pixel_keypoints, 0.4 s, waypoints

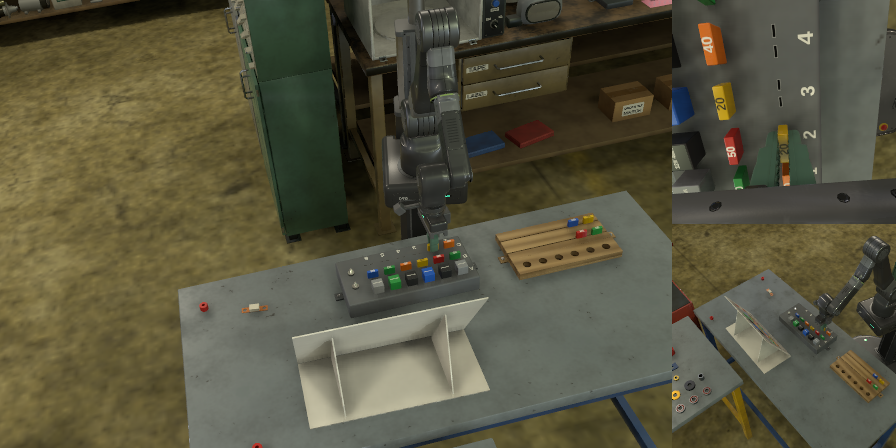R 260 57 1977, 10 76 64, -22 -61 76, 8. Base. Camera 1406, -9 -76 -64

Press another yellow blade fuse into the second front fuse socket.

R595483503597537504593530501 B500500500
